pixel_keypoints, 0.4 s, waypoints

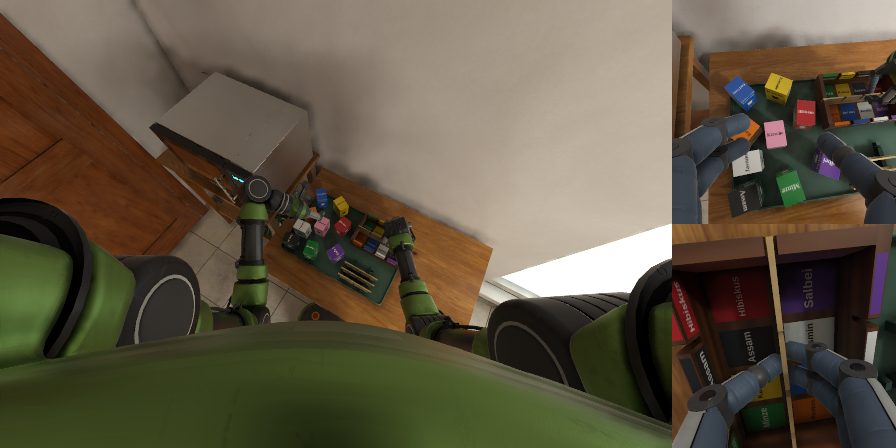R 222 72 1016, -8 47 88, -51 73 -44, 0, tips 0 -8 145, 12 8 146, -12 8 146. L -78 -60 817, 40 -7 91, 74 61 -27, 58, tips 0 38 146, 12 -37 146, -12 -37 146. Base. Head 5 66. Camera 1017, 0 -41 -91

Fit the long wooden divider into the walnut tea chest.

R559504496552519500549527494t500498500i500502500m500502500 L458473500486484498468462502t500500500i500500500m500500500 B500500500
